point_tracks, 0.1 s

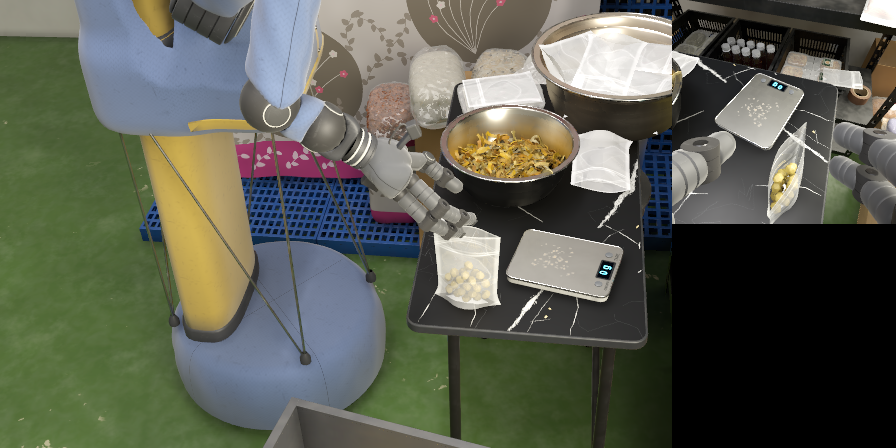R 193 -35 1653, 82 43 37, 3 63 -78, 80, tips 0 -52 177, 15 50 178, -15 50 178. Camera 1962, -9 -78 -62
0: (394.9, 167.7, 1.608)
1: (450.9, 182.7, 1.692)
2: (458.0, 220.5, 1.614)
3: (0.000, -0.052, 0.177)
4: (0.015, 0.050, 0.178)
5: (-0.015, 0.050, 0.178)

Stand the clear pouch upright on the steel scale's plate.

0: (398.2, 172.2, 1.611)
1: (453.9, 186.6, 1.695)
2: (461.4, 225.4, 1.616)
3: (0.000, -0.054, 0.177)
4: (0.015, 0.052, 0.178)
5: (-0.015, 0.052, 0.178)
